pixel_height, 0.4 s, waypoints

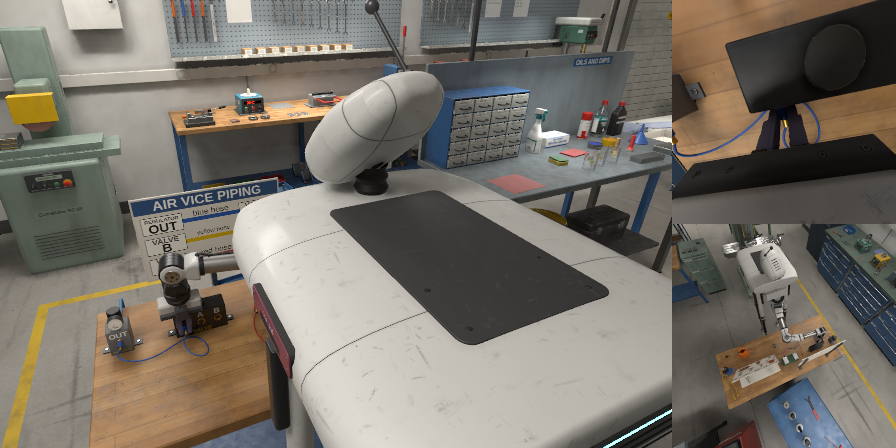R -437 834 970, -4 99 11, 91 0 41, 12. Base. Camera 880, 0 46 89, 100 0 0

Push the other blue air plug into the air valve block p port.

R184325046501500501488 B500500500
